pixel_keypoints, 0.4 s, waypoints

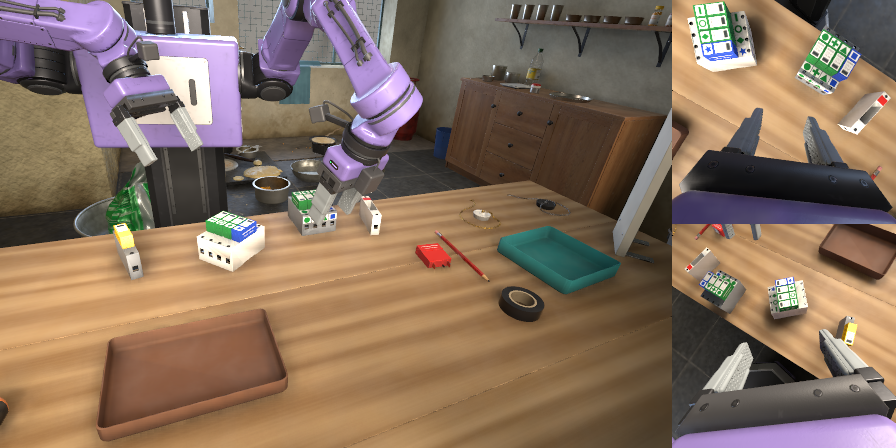R -284 -130 666, 46 87 18, -43 40 -81, 94. L -6 -25 644, -35 67 66, 71 -27 65, 58. Camera 382, 7 -88 -47

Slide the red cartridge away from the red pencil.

R299290500360376500309399500 L580390633595488538558497574
